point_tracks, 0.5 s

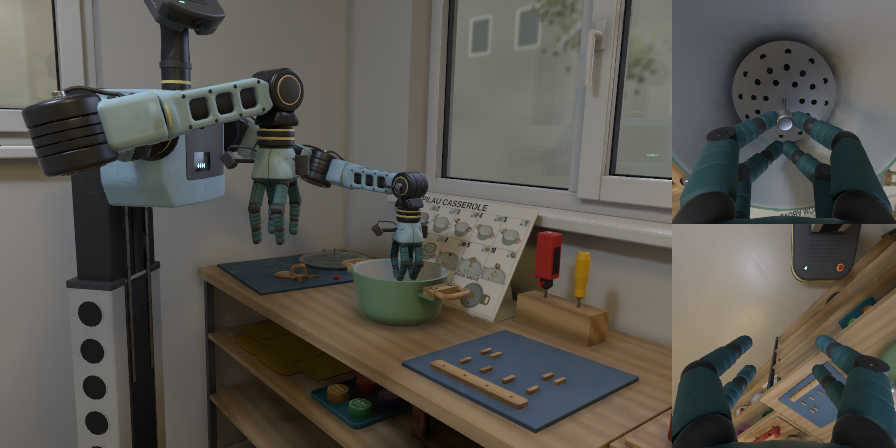R -97 11 888, -1 99 16, 17 -16 97, 65, tips 19 -41 131, 19 40 131, -19 40 131, -19 -40 131. L 173 125 1358, -2 99 16, -21 -16 96, 12, tips 19 14 130, 19 -13 130, -19 -7 130, -19 4 130. Base. Camera 446, 1 -99 -16
0: (274.9, 155.2, 0.868)
1: (267.4, 234.4, 0.846)
2: (282.2, 225.6, 0.929)
3: (0.019, -0.041, 0.131)
4: (0.019, 0.040, 0.131)
5: (-0.019, 0.040, 0.131)
6: (-0.019, -0.040, 0.131)
10: (407.0, 225.5, 1.338)
11: (402.8, 271.7, 1.373)
12: (407.1, 274.9, 1.343)
13: (0.019, 0.014, 0.130)
14: (0.019, -0.013, 0.130)
15: (-0.019, -0.007, 0.130)
16: (-0.019, 0.004, 0.130)
base: (0.000, 0.000, 0.000)

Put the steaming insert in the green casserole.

0: (274.8, 155.1, 0.868)
1: (267.2, 234.3, 0.846)
2: (282.0, 225.5, 0.929)
4: (0.019, 0.041, 0.131)
5: (-0.019, 0.041, 0.131)
10: (406.9, 226.5, 1.339)
11: (403.5, 273.2, 1.368)
12: (406.2, 275.3, 1.349)
13: (0.019, 0.001, 0.125)
14: (0.019, 0.009, 0.118)
15: (-0.019, 0.015, 0.117)
16: (-0.019, -0.019, 0.116)
